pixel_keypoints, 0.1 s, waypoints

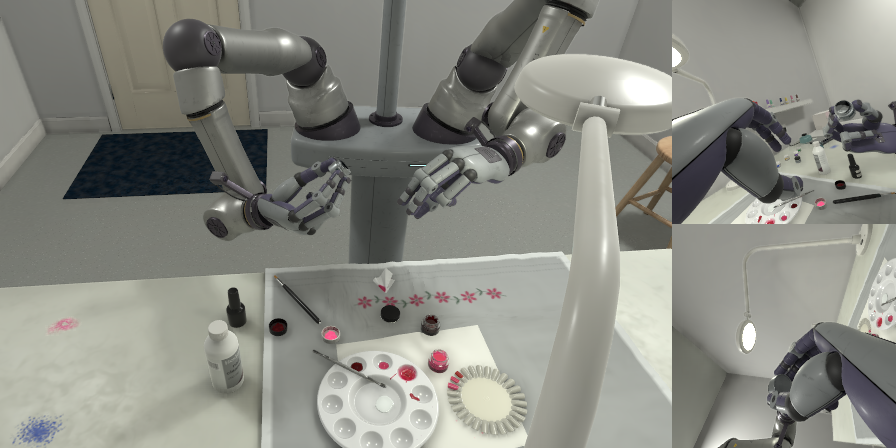R -4 -78 768, 76 -61 -22, 32 65 -69, 22, tips 18 30 137, 24 68 138, 5 69 138, -11 27 70. L 124 -28 754, -70 69 18, 40 17 90, 47, tips 16 -20 137, 25 -84 138, 6 -83 138, -11 -31 88. Camera 1372, 1 -80 -60

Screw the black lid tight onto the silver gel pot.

R441494501493418494499433506t501532488i498483494m500483492r500500500 L641406490587490499574479507t500498500i500502499m500502500r500500500
